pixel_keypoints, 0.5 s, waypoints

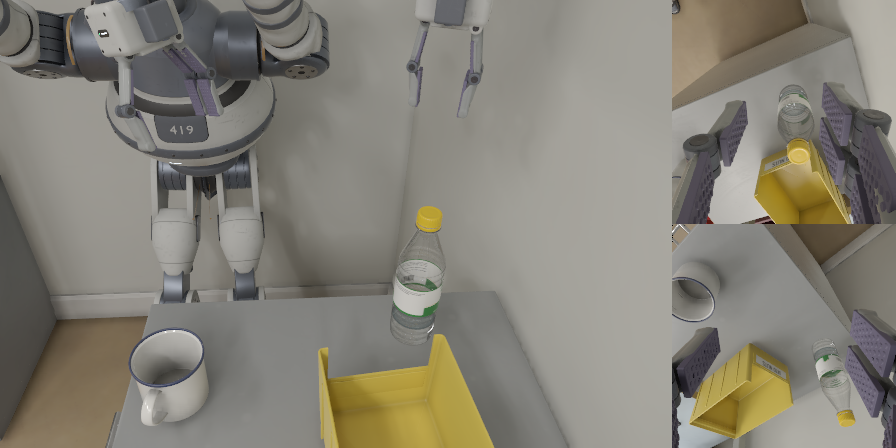R -193 -124 636, 23 82 52, 56 -55 62, 88. L 134 -167 672, -3 80 60, 95 20 -22, 52. Camera 590, 3 -80 -60

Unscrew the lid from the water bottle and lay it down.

R324259544365420505386371543 L618187480627343473578323492
